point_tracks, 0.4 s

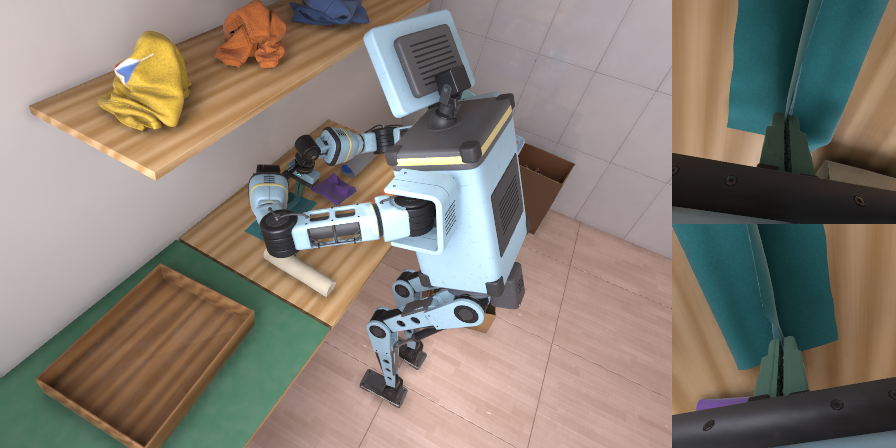R -136 -113 1686, -20 66 72, -85 -49 22, 2. L -233 -1 1560, -12 70 70, 86 43 -28, 3. Base. Camera 1149, 10 -71 -69
0: (302.7, 167.4, 1.600)
1: (300.4, 193.5, 1.684)
2: (295.3, 190.6, 1.689)
10: (266.7, 196.1, 1.476)
11: (268.8, 224.0, 1.556)
12: (263.4, 221.1, 1.563)
base: (0.000, 0.000, 0.000)

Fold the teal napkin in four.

0: (297.4, 169.9, 1.618)
1: (295.0, 195.5, 1.703)
2: (289.3, 192.2, 1.707)
10: (262.1, 198.7, 1.494)
11: (264.5, 226.2, 1.574)
12: (258.4, 223.0, 1.581)
